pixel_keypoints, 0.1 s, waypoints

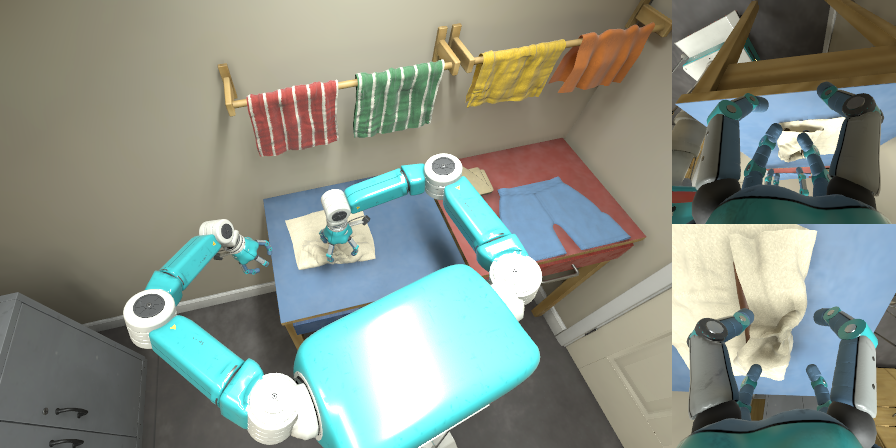R 10 71 1134, 5 56 83, -47 74 -47, 85, tips 0 -49 123, 49 0 123, 0 49 123, -49 0 123. L -232 118 1137, 42 45 79, -72 -37 59, 52, tips 0 53 123, 31 0 123, 0 -12 123, -32 0 123. Base. Camera 1868, -5 -56 -83

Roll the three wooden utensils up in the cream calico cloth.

R504495505512508503501545505t500500500i500500500m500500500r500500500 L412521495424541494435556502t500499500i500500500m500500500r500500500 B500500500
